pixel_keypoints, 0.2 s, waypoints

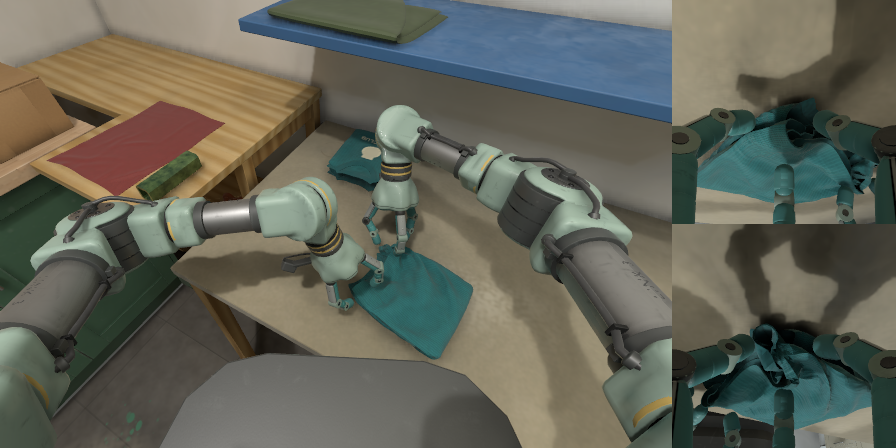R 125 38 693, 5 88 47, 92 15 -37, 53, tips 0 -35 147, 30 17 147, -30 17 147. L 39 121 621, 36 61 71, -49 -52 70, 53, tips 0 35 147, 30 -17 147, -30 -17 147. Base. Head 3 49. Camera 593, 0 -66 -75

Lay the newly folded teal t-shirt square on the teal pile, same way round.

R557457507538526508573536505t500500500i500500500m500500500 L499546514510574515531614509t500500500i500500500m500500500
